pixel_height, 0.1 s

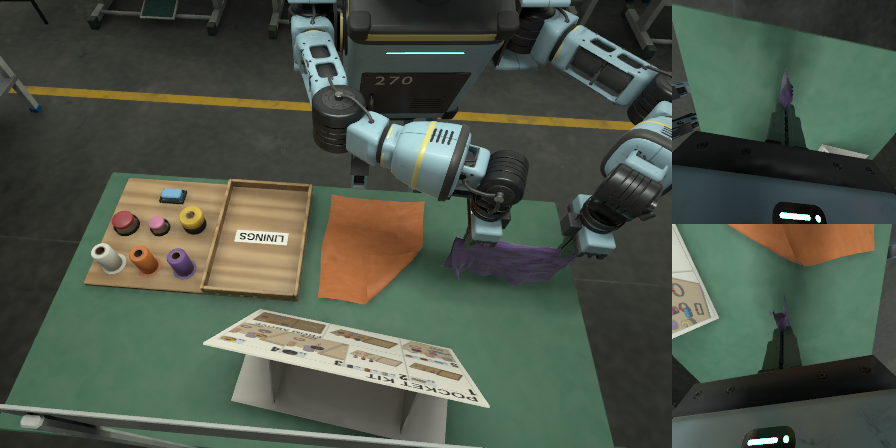R 282 746 421, 1 100 0, 12 0 99, 2. L 475 746 397, 0 100 1, -14 1 -99, 2. Base. Camera 920, 0 85 52, 100 0 0

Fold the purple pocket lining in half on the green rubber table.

R467239165500500500503 L562250164500500500498 B500500500
